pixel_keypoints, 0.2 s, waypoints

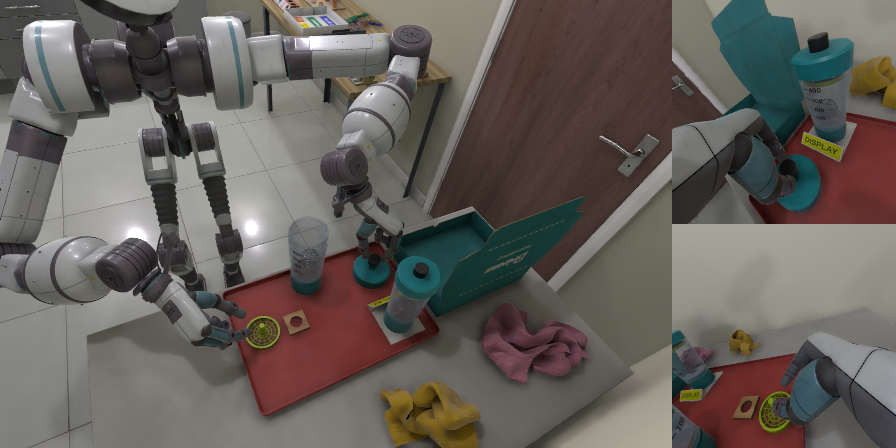R -206 212 791, 67 29 69, 32 72 -62, 12, tips 21 36 154, 23 81 155, 9 54 93. L 103 78 946, -12 79 61, -99 -16 1, 12, tips 21 -34 153, 23 -78 155, 8 -55 79. Base. Camera 824, 9 -67 -74

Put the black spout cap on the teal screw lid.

R351635501403637498405654503t500500500i500500501m500500500 L547493506535545506542548506t501484496i502515496m500501500 B500500500
